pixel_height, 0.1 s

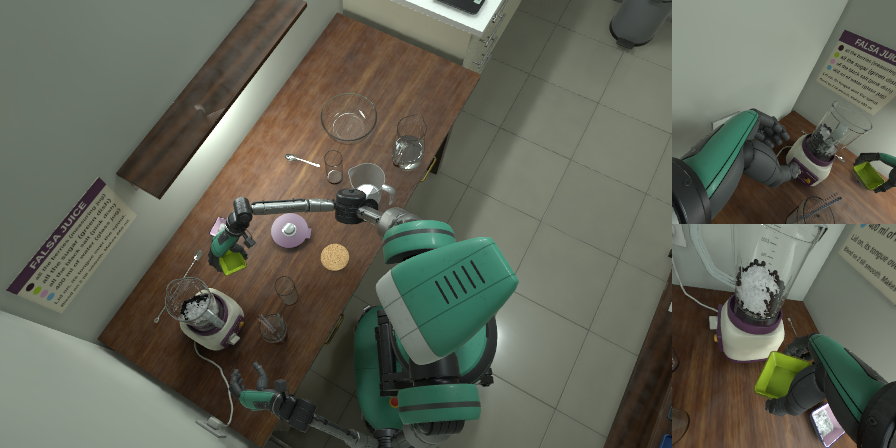R -397 1632 524, 12 97 -23, -91 1 -42, 68, tips 15 4 124, 20 88 125, 4 85 125, -12 84 121, -28 83 109. L -301 1490 170, -33 54 77, 92 0 40, 38, tips 15 -20 124, 21 -73 126, 4 -74 126, -13 -74 122, -28 -76 110. Base. Camera 1794, -4 93 37, 100 4 0

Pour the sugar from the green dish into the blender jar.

R240264110485499492485t500519500i500489499m500494499r500497500l501500500 L246370304t500500500r500500500l500500500 B500500500
